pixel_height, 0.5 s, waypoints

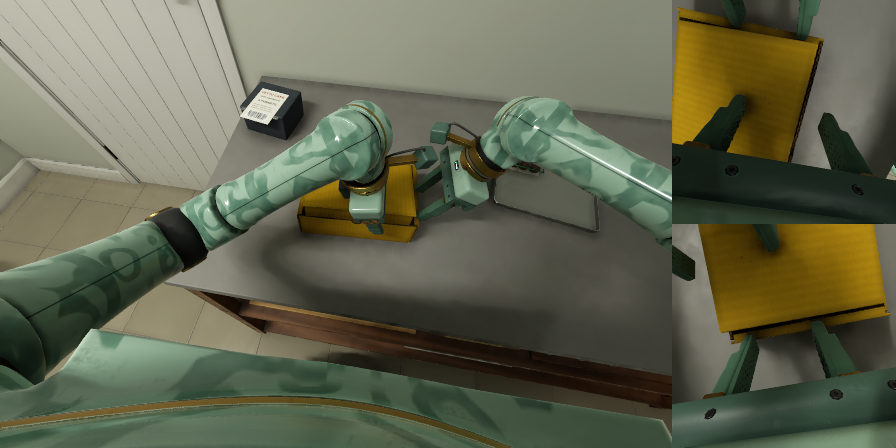R 170 452 304, -43 90 5, 9 -1 100, 55. L 79 436 278, 28 95 15, -10 19 -98, 75. Base. Head 8 61. Camera 534, 0 87 49, 100 0 0

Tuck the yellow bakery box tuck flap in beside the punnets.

R421201076500500500500 L378201106520501499489 B500500500
